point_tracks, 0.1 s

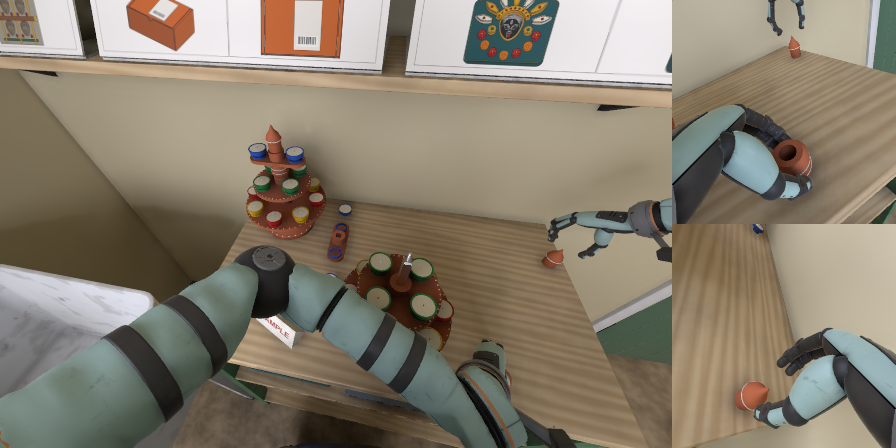R 503 45 560, 1 67 74, -60 -59 54, 45, tips 12 10 105, 18 68 106, 3 68 105. L 274 262 440, 44 70 56, -31 71 -63, 38, tips 13 -14 105, 17 -65 105, 3 -65 105. Base. Camera 1288, -1 -67 -74
0: (610.3, 203.7, 0.471)
1: (584.2, 253.8, 0.542)
2: (551.4, 234.7, 0.577)
3: (0.012, 0.010, 0.105)
4: (0.018, 0.068, 0.106)
5: (0.003, 0.068, 0.105)
10: (488.4, 346.4, 0.373)
11: (497.6, 396.1, 0.422)
12: (494.8, 359.1, 0.459)
13: (0.013, -0.014, 0.105)
14: (0.017, -0.065, 0.105)
15: (0.003, -0.065, 0.105)
base: (0.000, 0.000, 0.000)

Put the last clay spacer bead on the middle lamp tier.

0: (610.2, 203.6, 0.471)
1: (584.3, 253.8, 0.542)
2: (551.3, 234.7, 0.577)
3: (0.013, 0.010, 0.105)
4: (0.018, 0.069, 0.106)
10: (488.4, 346.4, 0.373)
11: (497.4, 393.0, 0.425)
12: (495.0, 361.7, 0.456)
13: (0.013, -0.018, 0.105)
14: (0.017, -0.059, 0.106)
15: (0.003, -0.060, 0.105)
